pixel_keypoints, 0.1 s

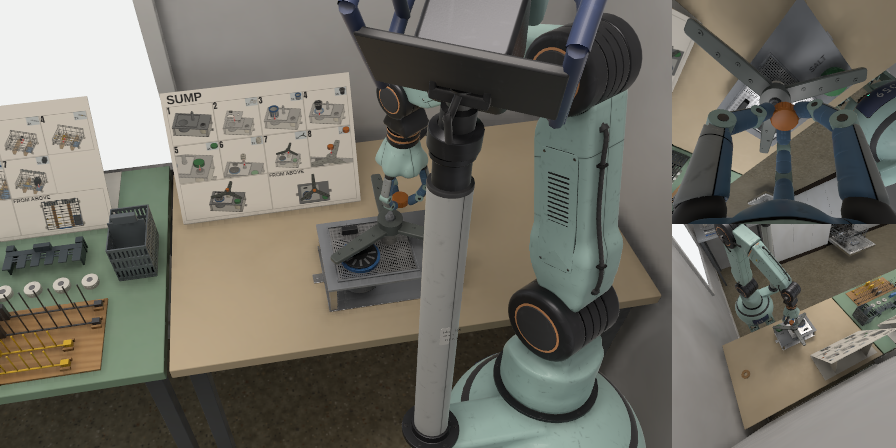R 124 -51 1219, 3 68 74, 39 67 -63, 24, tips 0 -20 146, 19 10 146, -16 9 146. Base. Camera 1066, -2 -68 -74

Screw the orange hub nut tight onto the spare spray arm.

R556396507550458503556473510t500517492i477487486m522488487 B500500500
